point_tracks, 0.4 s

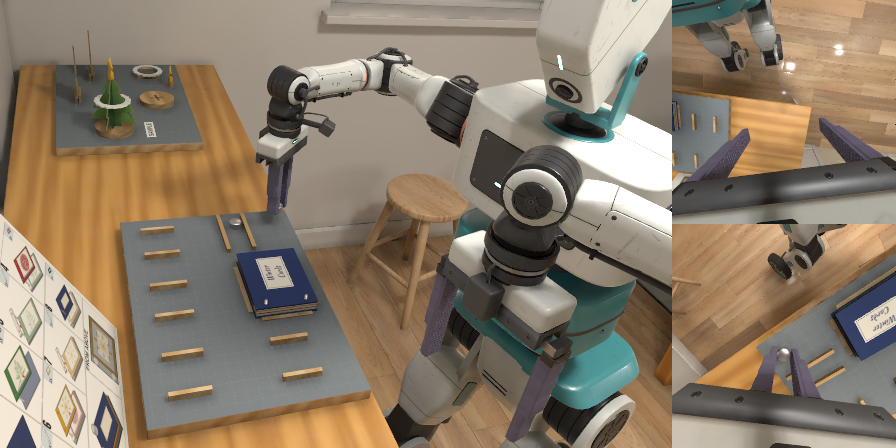R -121 -41 1343, -13 82 55, -40 46 -79, 24. L 153 179 733, -13 83 55, 56 52 -65, 128. Base. Camera 792, 12 -83 -55
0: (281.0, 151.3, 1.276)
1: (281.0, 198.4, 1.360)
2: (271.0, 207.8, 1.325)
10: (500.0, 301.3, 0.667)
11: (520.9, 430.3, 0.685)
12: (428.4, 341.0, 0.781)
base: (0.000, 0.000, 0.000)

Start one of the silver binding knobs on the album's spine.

0: (277.2, 165.2, 1.202)
1: (273.4, 214.2, 1.283)
2: (271.4, 224.4, 1.253)
10: (499.7, 301.6, 0.667)
11: (520.7, 430.5, 0.685)
12: (428.1, 341.1, 0.781)
